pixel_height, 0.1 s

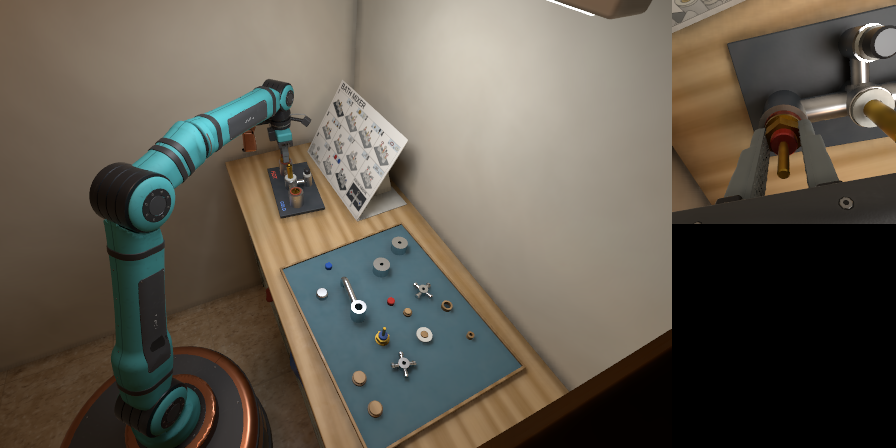R -177 737 1026, 0 100 1, 31 0 -95, 27. Camera 825, 0 73 69, 100 0 0

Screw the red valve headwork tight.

R284155088500562500489
